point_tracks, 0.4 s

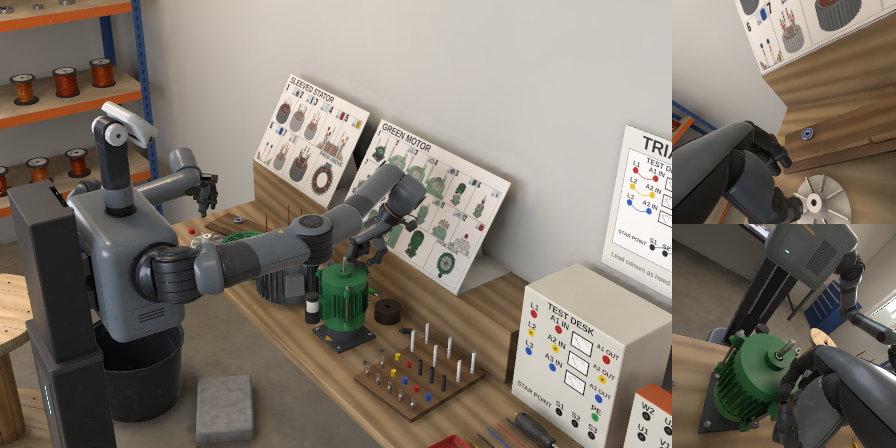R 73 104 2117, -1 87 49, -100 2 -5, 0, tips 17 35 108, 25 55 109, 6 45 64, -13 42 57. L -386 -46 2524, 0 88 48, -22 46 -86, 36, tips 17 -20 123, 26 -73 125, 6 -73 125, -13 -40 67. Base. Camera 1292, 0 -88 -48
0: (365.3, 222.9, 2.058)
1: (368.0, 264.5, 2.118)
2: (360.0, 264.6, 2.117)
3: (0.017, 0.035, 0.108)
4: (0.025, 0.055, 0.109)
5: (0.006, 0.045, 0.064)
6: (-0.013, 0.042, 0.057)
10: (203.0, 171.1, 2.467)
11: (202.6, 211.9, 2.500)
12: (209.1, 203.4, 2.548)
13: (0.017, -0.020, 0.123)
14: (0.026, -0.073, 0.125)
15: (0.006, -0.073, 0.125)
16: (-0.013, -0.040, 0.067)
base: (0.000, 0.000, 0.000)

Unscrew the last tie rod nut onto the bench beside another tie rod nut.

0: (364.7, 222.8, 2.059)
1: (367.4, 264.4, 2.119)
2: (359.5, 264.7, 2.117)
3: (0.018, 0.045, 0.103)
4: (0.024, 0.045, 0.103)
10: (203.2, 171.2, 2.467)
11: (202.6, 211.9, 2.500)
12: (209.2, 203.4, 2.548)
13: (0.017, -0.020, 0.124)
14: (0.026, -0.072, 0.125)
16: (-0.013, -0.040, 0.066)
